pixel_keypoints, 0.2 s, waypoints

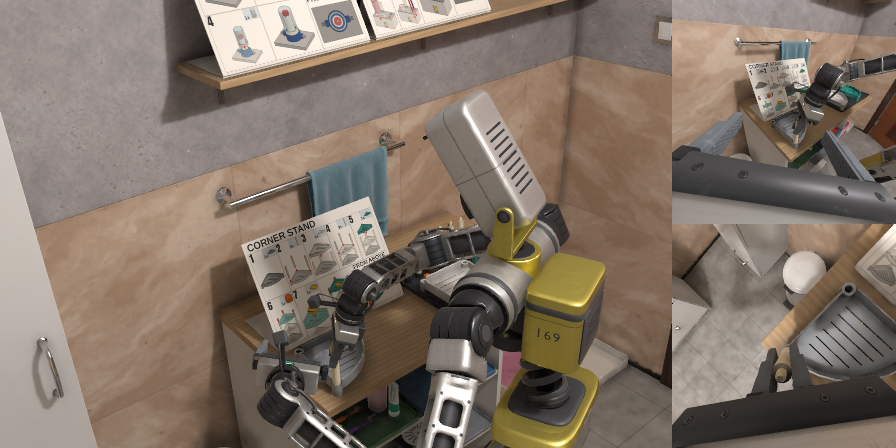R -8 315 1675, -29 85 44, -5 -47 88, 17. L -81 250 1407, 7 -24 97, 99 15 -3, 110. Base. Camera 1171, -6 -88 -47

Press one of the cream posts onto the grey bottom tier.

R511639499496704504496695496 L449730500490696500425681500 B500500500
